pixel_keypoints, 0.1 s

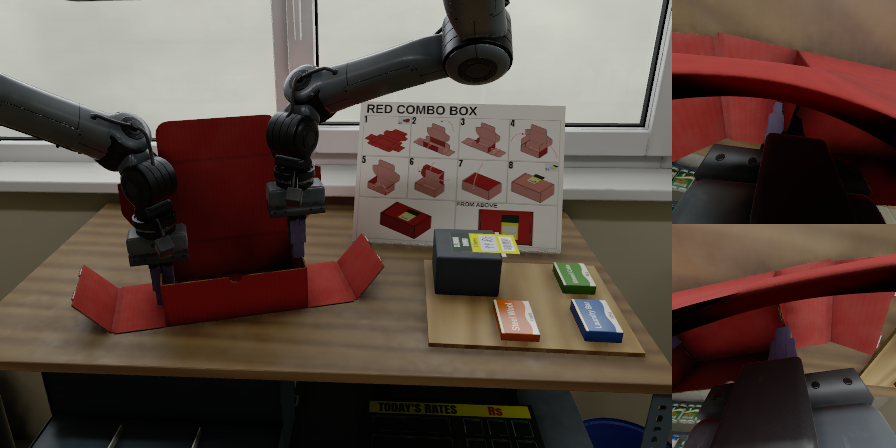R -68 44 1098, 1 91 41, 97 -11 21, 0. L -296 123 1073, 1 91 41, 97 -11 20, 7. Base. Camera 561, -1 -91 -41

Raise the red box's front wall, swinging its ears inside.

R459446501456541500467539500 L321513501336604500324606502
